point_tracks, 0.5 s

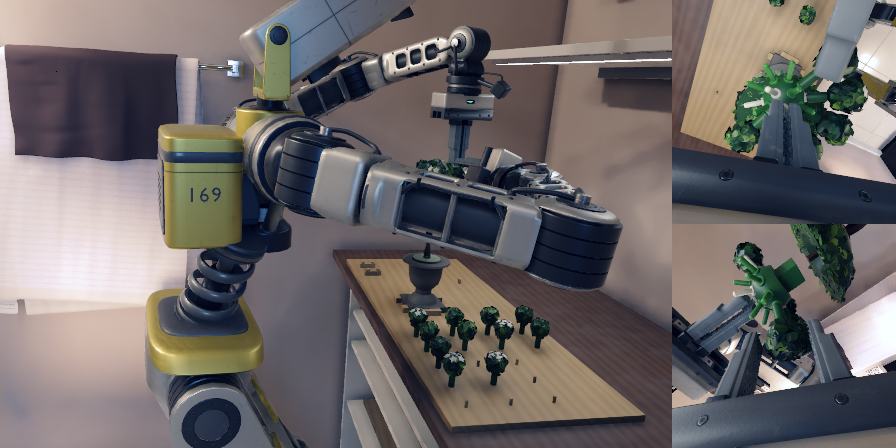R 223 -86 1049, -42 -19 89, -35 94 3, 44. L 233 -128 1103, -5 97 25, -91 5 -41, 4. Base. Camera 1255, 6 -97 -25
0: (500.8, 184.1, 0.942)
1: (462.9, 159.6, 1.048)
2: (450.5, 192.2, 1.050)
10: (462.7, 92.7, 1.073)
11: (450.7, 156.5, 1.098)
12: (460.9, 156.4, 1.107)
base: (0.000, 0.000, 0.000)

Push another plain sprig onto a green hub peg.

0: (508.6, 186.0, 0.910)
1: (468.7, 161.7, 1.017)
2: (456.2, 194.1, 1.018)
10: (462.8, 92.6, 1.073)
11: (451.6, 156.4, 1.098)
12: (460.2, 156.4, 1.107)
base: (0.000, 0.000, -0.001)
